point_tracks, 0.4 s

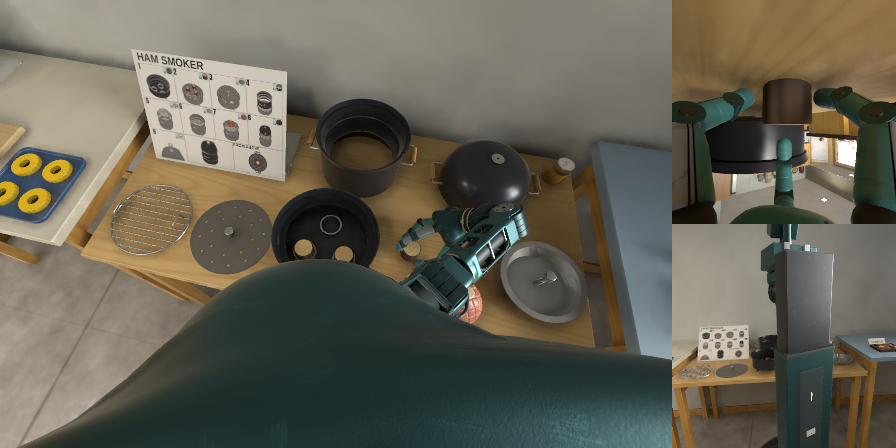R 190 63 799, -73 49 47, -5 66 -75, 69, tips 0 -42 152, 37 21 152, -37 21 152. Base. Camera 776, 0 -45 -89
0: (450.3, 224.7, 0.743)
1: (406.1, 235.6, 0.833)
2: (410.6, 260.0, 0.766)
3: (0.000, -0.042, 0.152)
4: (0.037, 0.021, 0.152)
5: (-0.037, 0.021, 0.152)
base: (0.000, 0.000, 0.000)

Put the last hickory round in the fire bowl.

0: (448.9, 222.9, 0.733)
1: (406.9, 234.4, 0.830)
2: (411.2, 260.3, 0.765)
3: (0.000, -0.043, 0.152)
5: (-0.037, 0.022, 0.152)
